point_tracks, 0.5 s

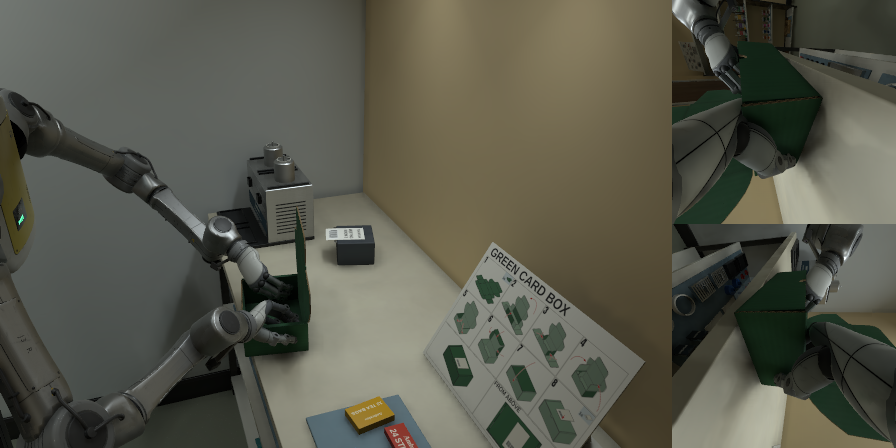R -101 255 1276, 77 46 44, -16 -53 83, 4, tips 18 44 132, 24 64 133, 7 65 134, -11 67 131. L -137 183 1479, 77 48 43, -22 -43 88, 4, tips 16 -36 134, 24 -56 135, 6 -57 134, -11 -57 131. Base. Camera 1651, -1 -90 -43
0: (246.4, 314.9, 1.223)
1: (291.2, 339.3, 1.266)
2: (290.2, 331.8, 1.286)
3: (0.018, 0.044, 0.132)
4: (0.024, 0.064, 0.133)
5: (0.007, 0.065, 0.134)
6: (-0.011, 0.067, 0.131)
10: (244.8, 272.2, 1.428)
11: (282.2, 290.0, 1.490)
12: (283.4, 294.9, 1.469)
13: (0.016, -0.036, 0.134)
14: (0.024, -0.056, 0.135)
15: (0.006, -0.057, 0.134)
16: (-0.011, -0.057, 0.131)
base: (0.000, 0.000, 0.000)

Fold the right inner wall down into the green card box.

0: (246.6, 318.7, 1.239)
1: (292.0, 342.1, 1.278)
2: (290.9, 336.7, 1.296)
3: (0.013, 0.060, 0.126)
4: (0.024, 0.065, 0.133)
5: (0.006, 0.060, 0.132)
6: (-0.011, 0.062, 0.129)
10: (244.0, 277.5, 1.433)
11: (282.7, 294.3, 1.490)
12: (283.7, 298.4, 1.472)
13: (0.018, -0.059, 0.126)
14: (0.022, -0.044, 0.130)
15: (0.006, -0.052, 0.133)
16: (-0.011, -0.054, 0.130)
